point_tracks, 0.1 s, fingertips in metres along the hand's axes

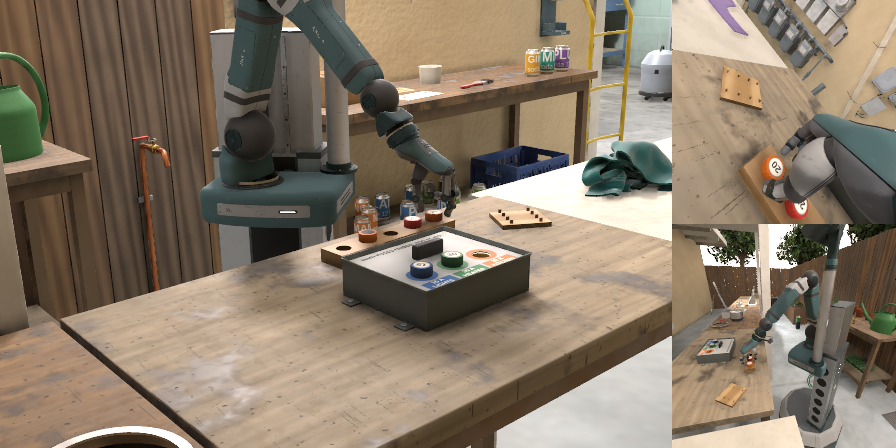R 191 -31 1597, 2 96 28, 82 14 -55, 27, tips 15 17 125, 15 76 125, 6 43 74. Base. Camera 511, -3 -95 -30
0: (433.8, 146.0, 1.563)
1: (422.5, 205.3, 1.610)
2: (444.1, 208.5, 1.583)
3 thumb: (0.015, 0.017, 0.125)
4 index: (0.015, 0.076, 0.125)
5 middle: (0.006, 0.043, 0.074)
base: (0.000, 0.000, 0.000)

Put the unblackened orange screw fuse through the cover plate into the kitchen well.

0: (433.7, 150.5, 1.566)
1: (422.3, 209.5, 1.613)
2: (444.0, 212.8, 1.586)
3 thumb: (0.015, 0.017, 0.124)
5 middle: (0.006, 0.044, 0.074)
